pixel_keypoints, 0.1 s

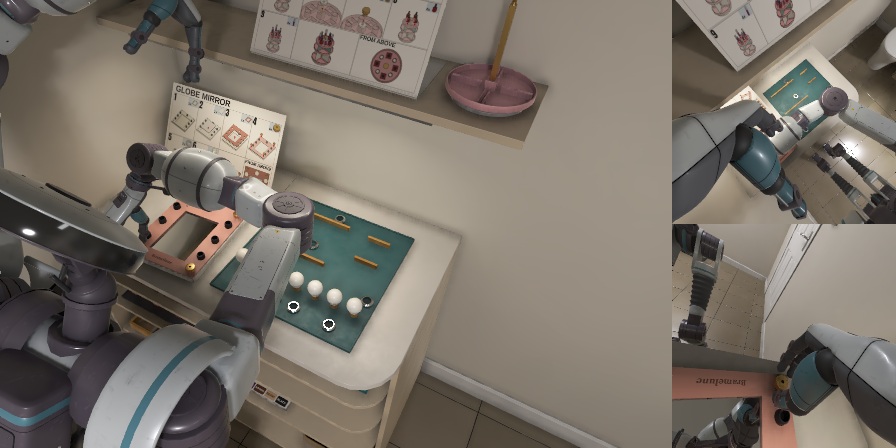R -568 50 1305, -3 71 71, -77 43 -46, 33, tips 21 31 153, 33 84 154, 9 84 155. L -337 -322 922, -30 95 8, -53 -10 -84, 119, tips 21 14 152, 30 -130 154, 6 -130 154. Base. Camera 1017, 3 -71 -70

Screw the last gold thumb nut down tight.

R284478500305520499290530502t500507500i500495500m500495500 L346166500 B500500500
